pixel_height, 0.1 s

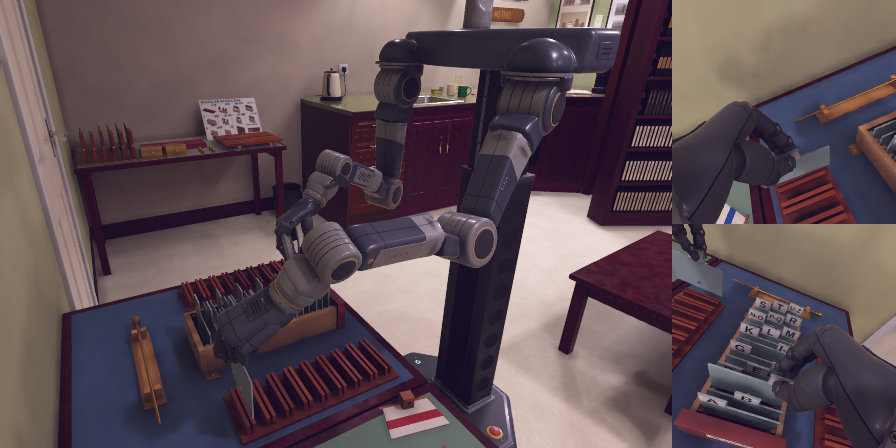R -85 455 867, 7 95 -31, -91 -7 -41, 0, tips 14 39 124, 23 51 126, 6 53 125, -10 43 56, -22 41 51. L -152 457 552, -21 94 28, 87 5 50, 0, tips 15 -40 124, 23 -52 126, 6 -53 125, -10 -43 55, -22 -42 51. Base. Camera 600, 0 39 92, 100 -1 0

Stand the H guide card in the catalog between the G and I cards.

R295258140497500499500t502515494i498491496m500493497r500500500l500500500 L238349143t502485494i498510496m500506497r500500500l501501501 B500500500
